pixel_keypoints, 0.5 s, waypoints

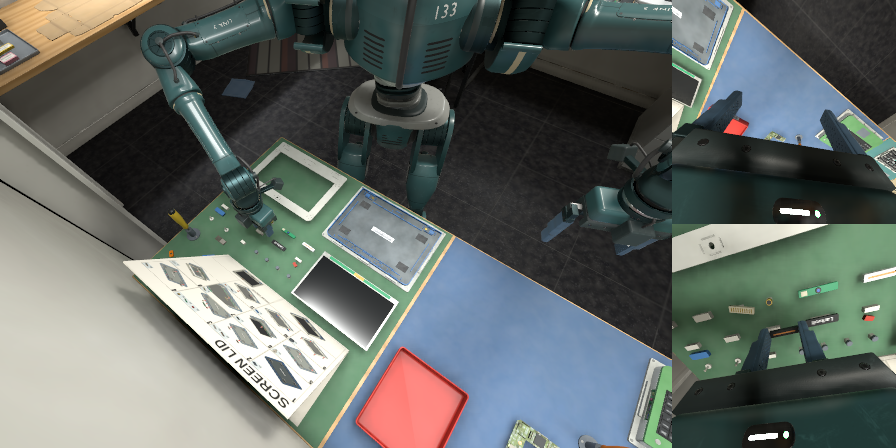R -203 10 867, 5 47 88, 80 51 -32, 39. L 433 29 541, 4 47 88, 97 18 -15, 110. Base. Camera 802, -4 -47 -88

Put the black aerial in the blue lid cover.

R486500438483524445497539448 L802470500 B500500500
